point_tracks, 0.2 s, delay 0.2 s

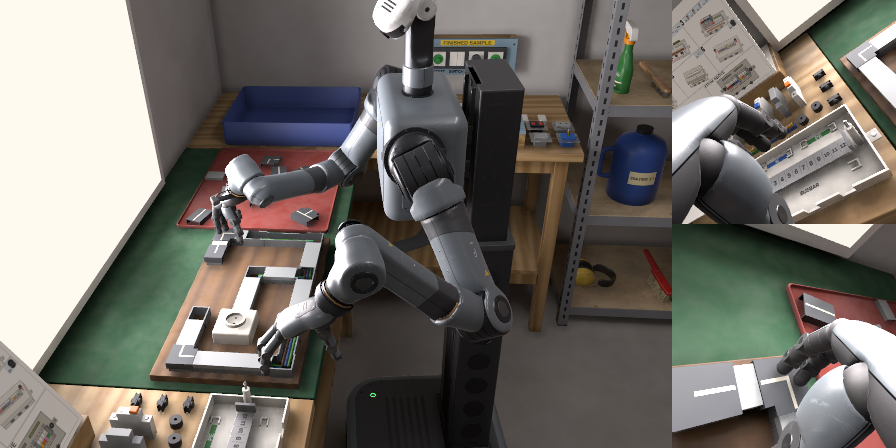R -278 22 1783, 12 88 46, -62 -29 73, 74, tips 17 2 124, 28 92 125, 6 93 125, -13 41 66. L -59 226 1162, 4 84 54, 100 -4 -2, 96, tips 17 13 122, 29 -106 123, 6 -107 125, -18 -107 121. Base. Camera 1839, -4 -84 -54
0: (221.1, 190.5, 1.728)
1: (239.1, 237.0, 1.748)
2: (221.0, 226.2, 1.817)
3: (0.017, 0.002, 0.124)
4: (0.028, 0.092, 0.125)
5: (0.006, 0.093, 0.125)
6: (-0.013, 0.041, 0.066)
10: (296.0, 299.5, 1.098)
11: (334.5, 352.7, 1.161)
12: (267.4, 354.9, 1.163)
13: (0.017, 0.013, 0.122)
14: (0.029, -0.106, 0.123)
15: (0.006, -0.107, 0.125)
16: (-0.018, -0.107, 0.121)
base: (0.000, 0.000, 0.000)

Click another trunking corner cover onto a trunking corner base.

0: (221.1, 189.1, 1.727)
1: (239.2, 235.6, 1.746)
2: (221.1, 225.3, 1.815)
5: (0.006, 0.093, 0.124)
10: (296.3, 299.3, 1.098)
11: (334.7, 352.6, 1.161)
12: (267.6, 354.8, 1.163)
